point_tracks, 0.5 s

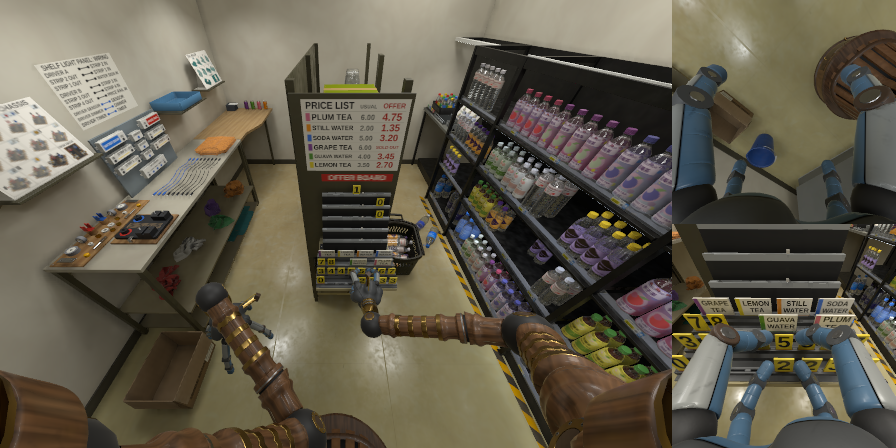R 125 241 1028, 0 -36 93, 71 66 25, 52, tips 0 -36 179, 36 0 179, 0 36 179, -36 0 179. L -356 416 835, 0 73 68, 100 0 0, 195, tips 0 110 179, 110 0 179, 0 -110 179, -110 0 179. Base. Head 0 43. Camera 973, 0 -73 -68
0: (365.5, 292.6, 0.916)
1: (356.8, 270.8, 1.018)
2: (367.4, 280.2, 1.037)
3: (0.000, -0.036, 0.179)
4: (0.036, 0.000, 0.179)
5: (0.000, 0.036, 0.179)
6: (-0.036, 0.000, 0.179)
10: (229.3, 320.6, 0.753)
11: (268.5, 334.5, 0.835)
12: (210.7, 334.6, 0.835)
13: (0.000, 0.110, 0.179)
14: (0.110, 0.000, 0.179)
15: (0.000, -0.110, 0.179)
16: (-0.110, 0.000, 0.179)
base: (0.000, 0.000, 0.000)
head: (-0.001, 0.749)

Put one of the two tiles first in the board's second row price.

0: (365.1, 290.4, 0.933)
1: (357.3, 269.8, 1.037)
2: (366.4, 277.9, 1.053)
3: (0.000, -0.030, 0.177)
4: (0.029, 0.000, 0.176)
5: (0.000, 0.029, 0.176)
6: (-0.029, 0.000, 0.176)
10: (229.3, 320.6, 0.753)
11: (268.5, 334.5, 0.835)
12: (210.8, 334.5, 0.835)
head: (-0.002, 0.750)
